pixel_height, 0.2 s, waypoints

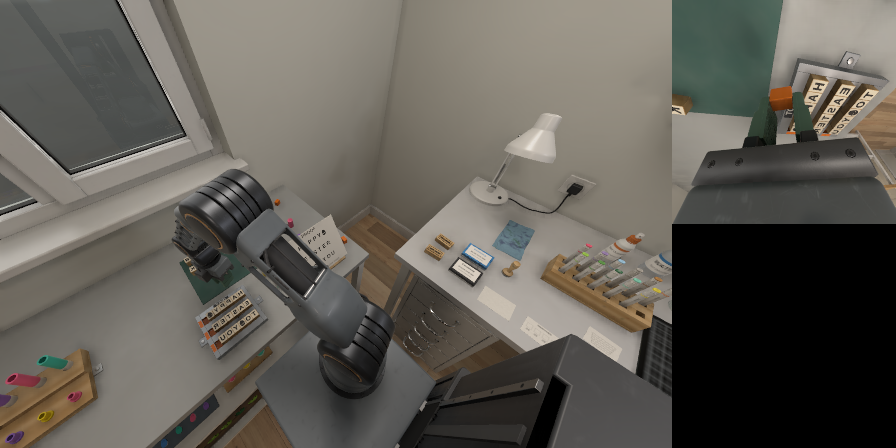R -357 662 352, 7 100 -6, 92 -9 -39, 23. Base. Camera 742, 0 75 66, 100 0 0

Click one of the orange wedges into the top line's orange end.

R209294077500521498491 B500500500
